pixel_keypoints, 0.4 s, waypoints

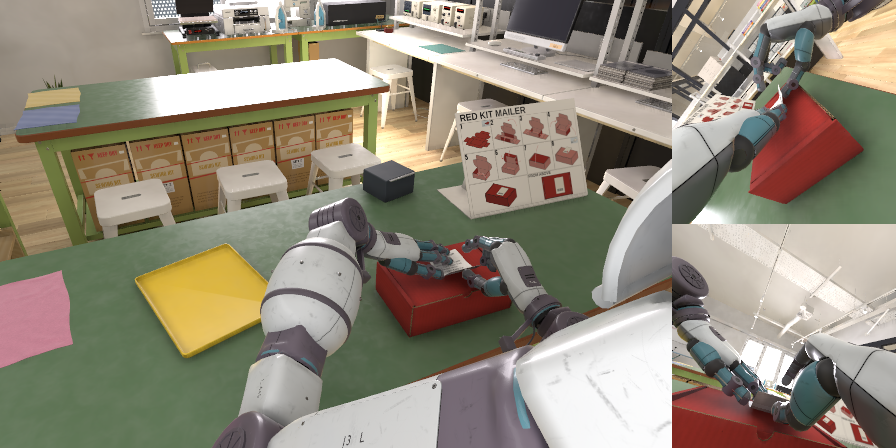R 274 77 941, -40 -2 92, -1 -100 -3, 17, tips 22 32 153, 23 85 155, 9 54 93. L 130 127 1005, 5 67 74, -92 32 -23, 35, tips 72 -128 91, 36 -177 119, 7 -189 126. Base. Camera 685, -1 -85 -53

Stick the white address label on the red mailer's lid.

R676564501632570501632539501t499499500i500500500m500501499 L562541509548598508565590506t500500500i502510510m502505506 B500500500
